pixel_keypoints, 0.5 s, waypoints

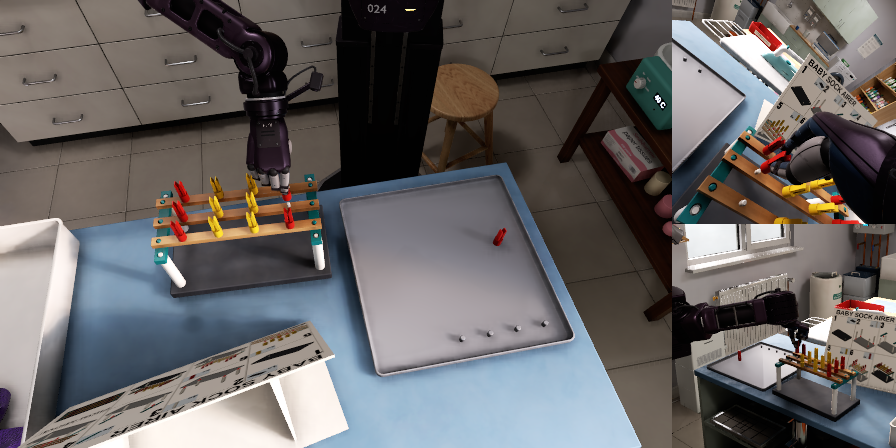R -84 -63 760, 3 57 82, 6 82 -58, 0, tips 13 32 104, 13 48 105, 6 37 54, -9 35 49, -18 35 44. Base. Camera 809, -3 -53 -84

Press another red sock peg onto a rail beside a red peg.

R437365511448438509448452509t501508498i501491497m500500500r500500500l500499500 B500500500
